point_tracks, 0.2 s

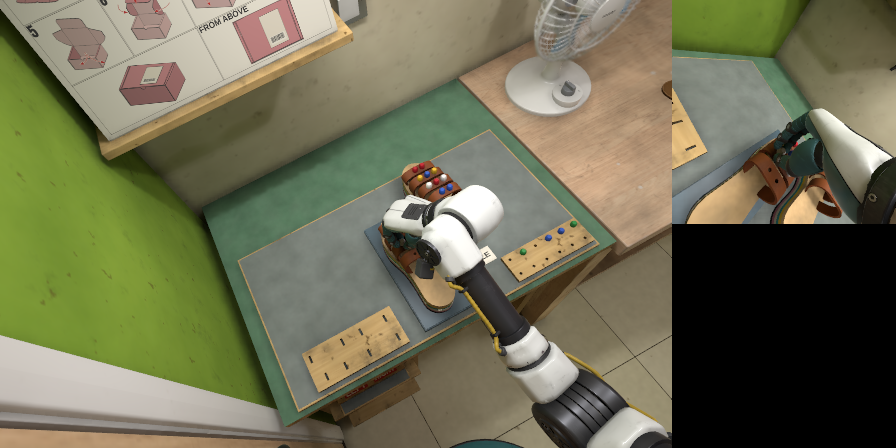R 131 35 823, 13 44 89, -82 -47 34, 5, tips 15 36 125, 24 55 125, 6 57 125, -10 41 60, -22 40 54. Base. Camera 896, -17 -46 -87
0: (402.6, 212.9, 0.716)
1: (407.0, 243.9, 0.818)
2: (396.1, 237.8, 0.827)
3: (0.015, 0.036, 0.125)
4: (0.024, 0.055, 0.125)
5: (0.006, 0.057, 0.125)
6: (-0.010, 0.041, 0.060)
7: (-0.022, 0.040, 0.054)
base: (0.000, 0.000, 0.000)

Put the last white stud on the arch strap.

0: (403.0, 213.3, 0.717)
1: (406.2, 243.5, 0.820)
2: (397.3, 238.6, 0.827)
3: (0.015, 0.045, 0.122)
4: (0.023, 0.052, 0.124)
5: (0.006, 0.053, 0.123)
6: (-0.010, 0.042, 0.058)
7: (-0.021, 0.041, 0.053)
